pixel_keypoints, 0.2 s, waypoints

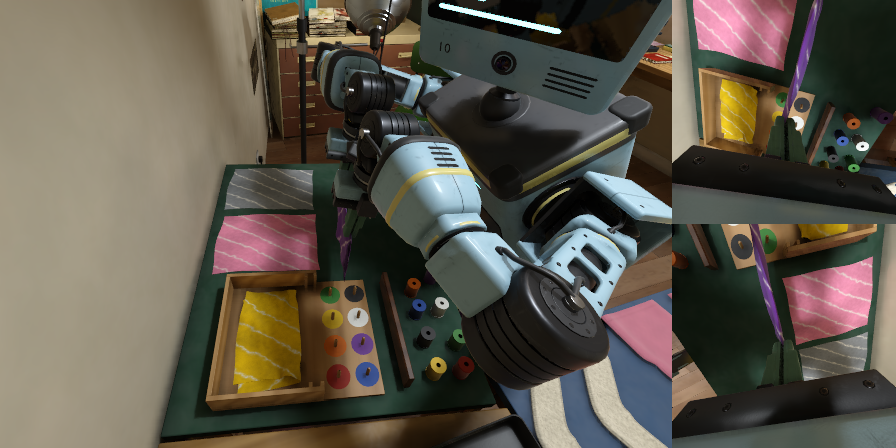R 14 -92 724, -23 69 68, -97 -9 -23, 2. L 28 12 622, -24 70 67, 97 11 24, 2. Base. Camera 643, 6 -71 -70

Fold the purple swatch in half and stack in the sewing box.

R510379469496450469490448470 L521450462506524466492520462
